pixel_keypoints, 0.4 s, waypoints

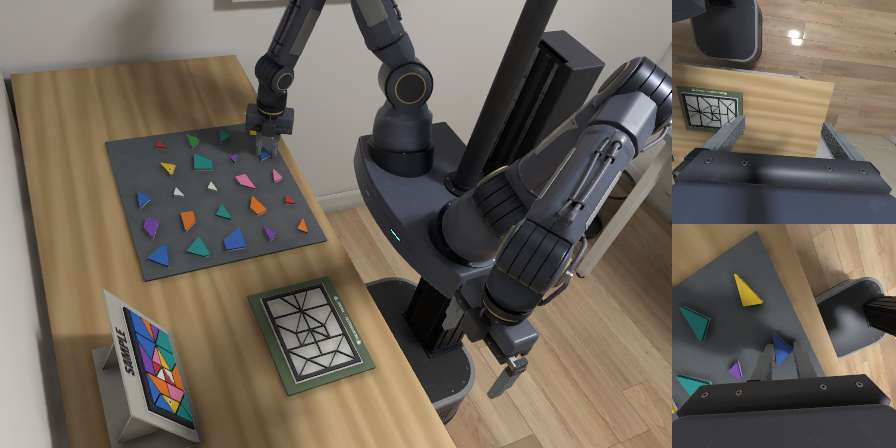R -173 -184 1508, -16 68 71, 99 9 14, 27. L 200 191 884, -16 68 71, 42 70 -57, 110. Base. Camera 1000, 16 -68 -71

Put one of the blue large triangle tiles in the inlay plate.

R434327497424385497438387496 L664622500 B500500500
